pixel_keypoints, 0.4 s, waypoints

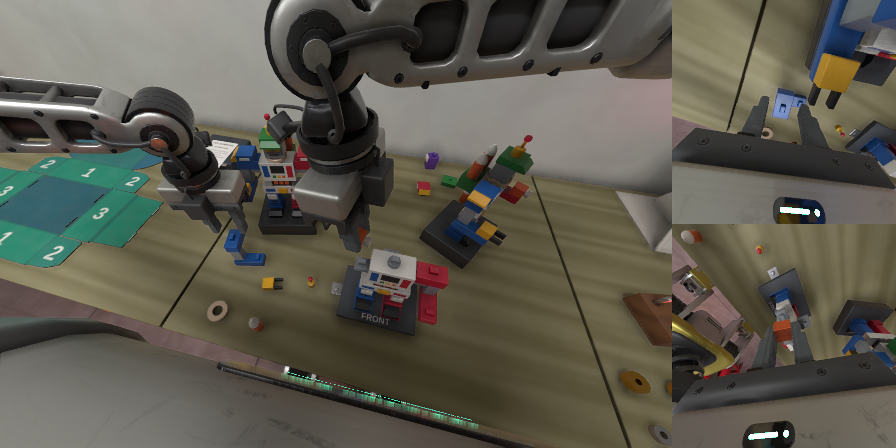R 28 13 305, 18 65 74, 44 -73 53, 21. L -204 4 440, 0 59 81, 100 2 -1, 41. Base. Head 12 54. Camera 457, 0 -59 -81

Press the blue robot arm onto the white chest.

R548451441540574462551560416 L363432499 B500500500
